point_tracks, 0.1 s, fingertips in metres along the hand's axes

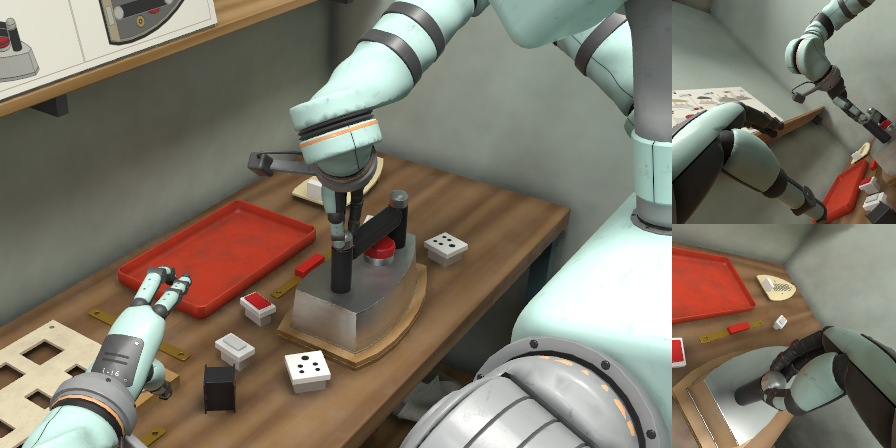R 7 12 1029, -2 87 49, 25 -47 85, 16, tips 12 25 104, 21 54 105, 5 53 105. L -147 100 807, 16 6 99, -12 99 -4, 81, tips 13 10 103, 18 -89 104, 3 -90 105. Base. Camera 650, 3 -87 -49
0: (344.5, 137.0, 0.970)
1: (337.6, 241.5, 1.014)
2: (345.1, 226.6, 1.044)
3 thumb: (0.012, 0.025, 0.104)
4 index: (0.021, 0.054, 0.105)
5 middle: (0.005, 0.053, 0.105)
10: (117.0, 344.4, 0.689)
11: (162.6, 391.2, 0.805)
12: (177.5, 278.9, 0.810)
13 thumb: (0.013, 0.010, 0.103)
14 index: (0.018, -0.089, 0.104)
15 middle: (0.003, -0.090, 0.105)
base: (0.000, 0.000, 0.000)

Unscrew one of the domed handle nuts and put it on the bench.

0: (343.7, 136.1, 0.970)
1: (343.0, 237.5, 1.020)
2: (338.6, 228.8, 1.037)
3 thumb: (0.014, 0.040, 0.099)
4 index: (0.019, 0.045, 0.102)
5 middle: (0.005, 0.046, 0.102)
10: (116.7, 344.0, 0.690)
11: (162.2, 391.1, 0.806)
12: (177.1, 278.8, 0.810)
